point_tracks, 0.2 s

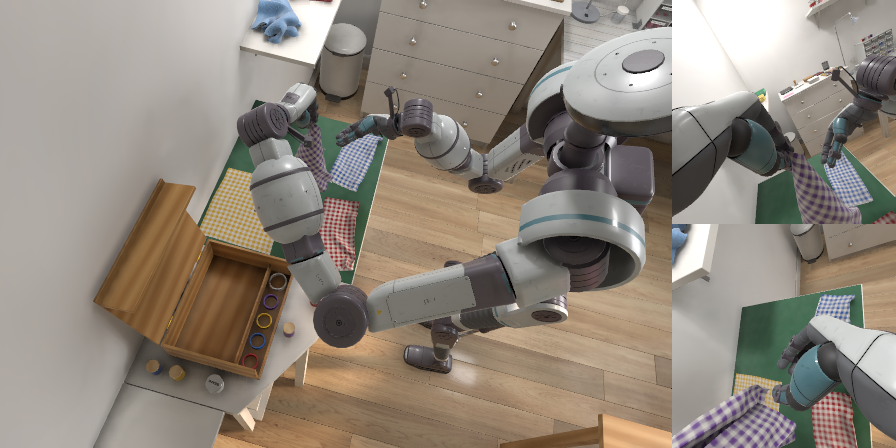R 21 -256 1404, -89 41 21, 6 -36 93, 28, tips 21 33 153, 30 82 155, 6 82 154. L -67 -278 1221, 17 16 97, -29 95 -11, 0, tips 19 -47 154, 30 -60 154, 5 -61 155. Base. Camera 1328, 9 -48 -87
0: (377.8, 120.6, 1.379)
1: (341.4, 140.1, 1.382)
2: (342.1, 137.1, 1.427)
3: (0.021, 0.033, 0.153)
4: (0.030, 0.082, 0.155)
5: (0.006, 0.082, 0.154)
10: (298.3, 97.9, 1.104)
11: (308.5, 120.8, 1.220)
12: (310.7, 113.8, 1.222)
13: (0.019, -0.047, 0.154)
14: (0.030, -0.060, 0.154)
15: (0.005, -0.061, 0.155)
base: (0.000, 0.000, 0.000)

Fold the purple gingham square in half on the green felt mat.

0: (377.4, 120.8, 1.379)
1: (341.1, 140.2, 1.382)
2: (341.8, 137.2, 1.427)
3: (0.022, 0.033, 0.153)
10: (298.4, 97.8, 1.104)
11: (308.5, 120.7, 1.220)
12: (310.8, 113.7, 1.222)
13: (0.022, -0.059, 0.150)
14: (0.029, -0.054, 0.152)
15: (0.006, -0.058, 0.153)
